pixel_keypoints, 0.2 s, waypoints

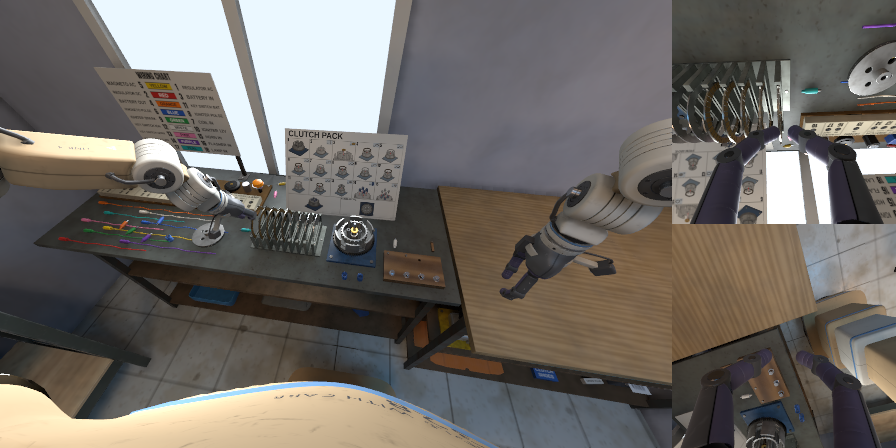R 367 125 481, 0 65 76, -51 65 -56, 27, tips 0 -22 146, 0 22 146. L -275 -23 681, 7 19 98, -99 -11 9, 8, tips 0 13 146, 0 -12 147. Base. Head 8 49. Camera 1440, 0 -65 -76

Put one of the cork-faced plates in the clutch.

R708539500669570504668600496t500501500i500500500 L388472505407487503413488505t500499500i500500500 B500500500 E499500
